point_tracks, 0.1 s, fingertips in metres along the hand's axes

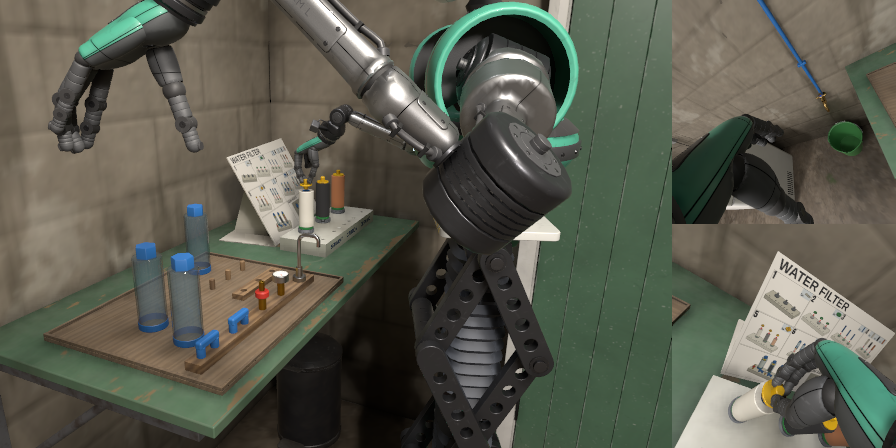R -88 -133 1542, -5 96 28, -83 -20 52, 5, tips 16 35 124, 24 57 125, 6 54 125, -10 43 56, -22 42 51. L -204 -87 534, -1 95 30, 100 3 -7, 96, tips 15 12 123, 21 -106 124, 4 -106 125, -13 -107 122, -28 -104 102. Base. Camera 542, 1 -95 -30
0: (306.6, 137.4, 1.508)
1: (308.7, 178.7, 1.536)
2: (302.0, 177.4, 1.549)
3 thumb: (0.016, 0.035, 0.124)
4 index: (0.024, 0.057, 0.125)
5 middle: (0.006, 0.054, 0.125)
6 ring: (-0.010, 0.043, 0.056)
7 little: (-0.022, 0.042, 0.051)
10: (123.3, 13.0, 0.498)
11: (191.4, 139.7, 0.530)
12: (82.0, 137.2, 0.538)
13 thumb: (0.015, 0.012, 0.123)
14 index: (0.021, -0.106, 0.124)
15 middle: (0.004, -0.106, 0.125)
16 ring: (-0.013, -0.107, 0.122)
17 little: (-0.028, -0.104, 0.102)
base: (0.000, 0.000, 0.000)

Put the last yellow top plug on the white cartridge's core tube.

0: (307.2, 140.6, 1.512)
1: (308.3, 181.6, 1.540)
2: (302.9, 180.5, 1.551)
3 thumb: (0.016, 0.045, 0.121)
4 index: (0.023, 0.051, 0.123)
5 middle: (0.006, 0.051, 0.123)
6 ring: (-0.011, 0.043, 0.056)
7 little: (-0.021, 0.041, 0.051)
10: (123.0, 13.1, 0.498)
11: (191.2, 139.8, 0.530)
12: (81.8, 137.3, 0.538)
